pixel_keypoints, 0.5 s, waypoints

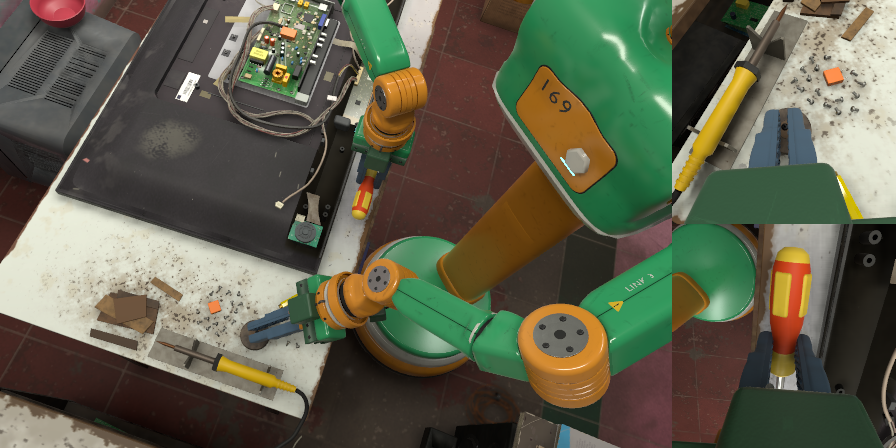R 55 -74 836, -10 39 92, -96 -30 2, 17. L -110 152 719, -77 35 53, -18 -92 35, 6. Camera 771, 11 -39 -92

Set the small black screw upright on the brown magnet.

R545373500537434500525430500 L485625500421643501423675499
